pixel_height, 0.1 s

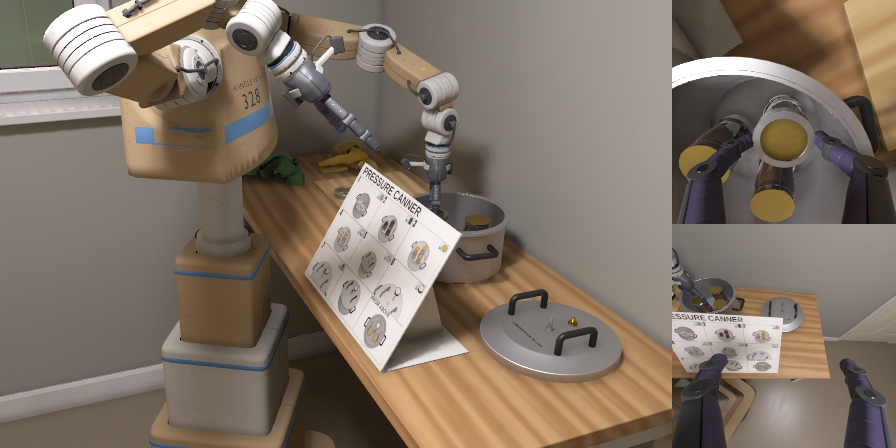R 35 335 1118, 65 74 17, 34 -8 -94, 126, tips 0 -74 146, 0 74 147. L 250 688 1637, 0 100 0, 7 0 100, 64, tips 0 41 146, 0 -40 146. Base. Camera 801, 1 40 91, 100 -1 0

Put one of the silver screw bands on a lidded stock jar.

R354133466500500500500 L433212110500502500485t500488498i500518497 B500500500
